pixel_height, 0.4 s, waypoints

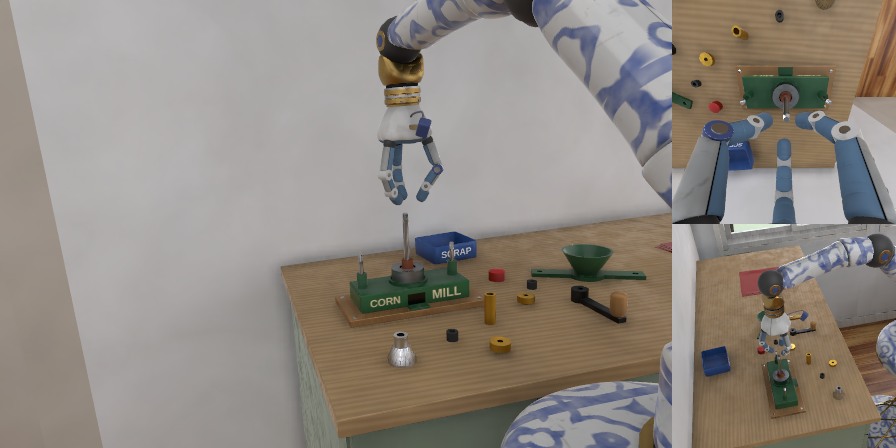R 110 166 869, 0 100 -1, -95 0 31, 31, tips 0 -23 146, 20 12 147, -20 12 146. Base. Camera 369, -2 23 97, 100 8 0

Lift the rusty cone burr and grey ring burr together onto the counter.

R404222152501499501499t500501500i499500500m501500500 B500500500
